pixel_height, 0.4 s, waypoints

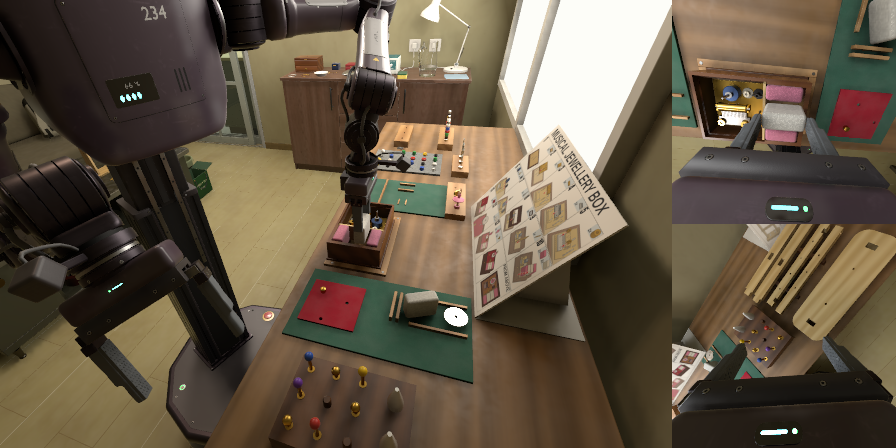R -184 320 199, 47 82 -32, -85 32 -43, 110. L 39 432 610, 0 100 0, -30 0 -95, 64. Base. Camera 550, -3 59 81, 100 5 0

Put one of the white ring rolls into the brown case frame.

R187355230500500500500 L362225094499501500494 B500500500
